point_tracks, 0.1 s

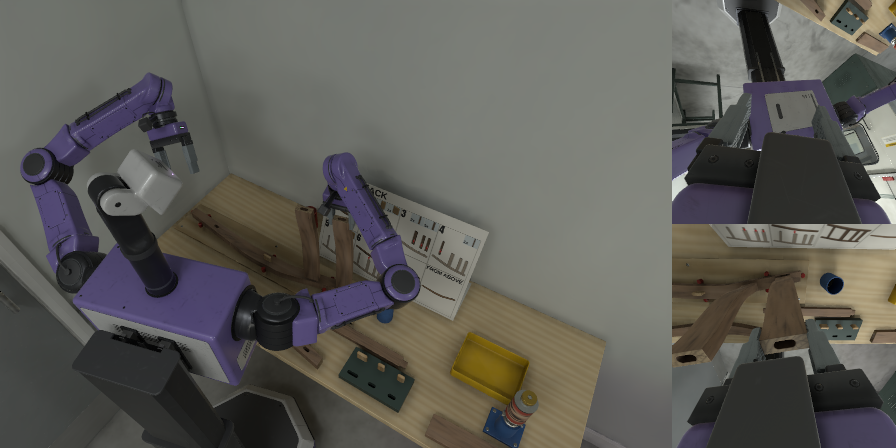R 18 -7 1309, 3 65 76, 94 25 -25, 54. L -412 -139 1175, 22 94 25, 91 -11 -40, 80. Base. Camera 1381, -3 -65 -76
0: (340.0, 192.0, 1.218)
1: (329.3, 217.6, 1.318)
2: (352.8, 223.7, 1.300)
10: (164.8, 125.4, 1.146)
11: (194.0, 167.6, 1.155)
12: (165.0, 173.5, 1.195)
base: (0.000, 0.000, 0.000)

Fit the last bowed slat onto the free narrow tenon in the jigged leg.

0: (340.1, 192.3, 1.219)
1: (325.9, 216.9, 1.322)
2: (356.4, 224.9, 1.298)
10: (165.1, 125.3, 1.147)
11: (194.2, 167.5, 1.156)
12: (165.2, 173.4, 1.196)
